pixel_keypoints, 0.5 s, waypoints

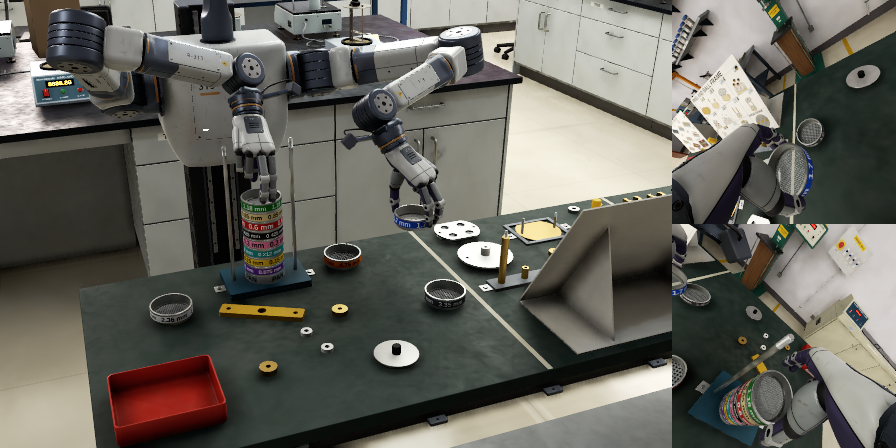R -149 -76 1503, -7 91 41, 33 40 -85, 95, tips 15 -7 124, 24 103 125, 6 102 126, -10 42 59, -22 40 53. L 157 -22 1550, 6 87 49, -74 -29 61, 73, tips 16 -4 125, 23 -92 126, 6 -92 125, -10 -40 57, -22 -41 51. Base. Camera 800, -1 -90 -43

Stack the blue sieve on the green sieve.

R398296461388375464405405459t500499501i500500501m500501500r500499506l500500504 L528310451518391452546406453t500480499i499508501m500511499r500498499l500500500 B500500500
